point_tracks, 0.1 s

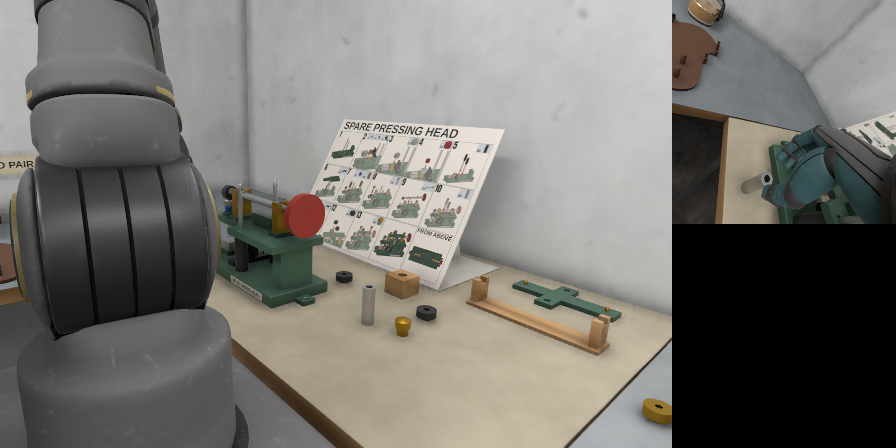R -257 17 759, -2 97 26, 8 -25 96, 32, tips 12 17 105, 18 61 105, 3 62 105. Base. Camera 1117, 3 -97 -25
0: (177.2, 161.6, 0.728)
1: (175.5, 237.4, 0.734)
2: (188.1, 229.0, 0.784)
3: (0.012, 0.017, 0.105)
4: (0.018, 0.061, 0.105)
5: (0.003, 0.062, 0.105)
base: (0.000, 0.000, 0.000)

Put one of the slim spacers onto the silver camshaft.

0: (178.9, 176.9, 0.734)
1: (176.6, 251.9, 0.740)
2: (189.0, 242.7, 0.790)
4: (0.018, 0.062, 0.105)
